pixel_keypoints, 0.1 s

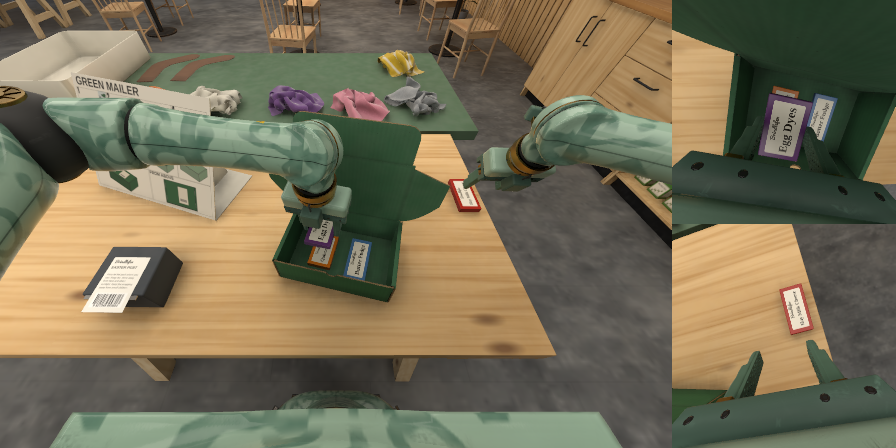R 333 -91 543, 3 18 98, 100 4 -3, 61. L -29 6 503, 3 48 88, 97 20 -15, 54. Base. Head 0 53. Camera 529, 0 -60 -80

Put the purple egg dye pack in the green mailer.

R677405612626436588659437590 L478451501499507502471498499 B500500500 E499500
